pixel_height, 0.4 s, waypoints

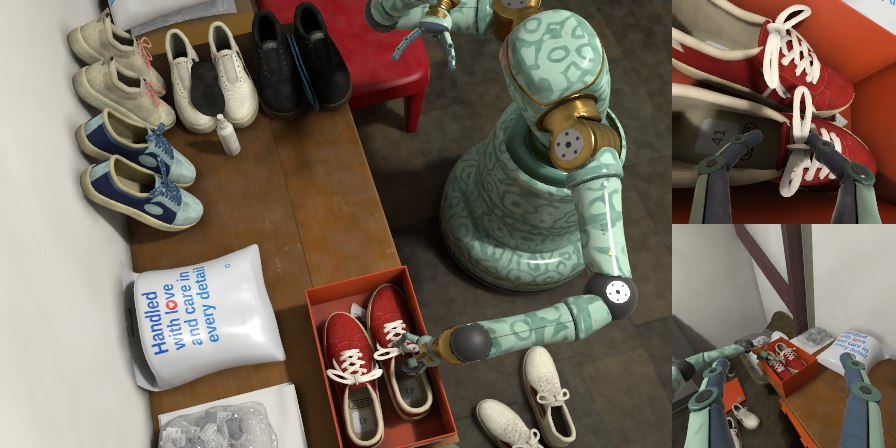R 107 820 667, -31 14 -94, -94 10 33, 83, tips 0 -50 96, 0 49 97. L 68 1161 236, -64 77 3, -31 -30 90, 35, tips 0 23 97, 0 -22 97. Camera 1250, -5 91 41, 100 5 0

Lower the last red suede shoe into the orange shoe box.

R423059431 L403354101500500500499t500499500i500500500
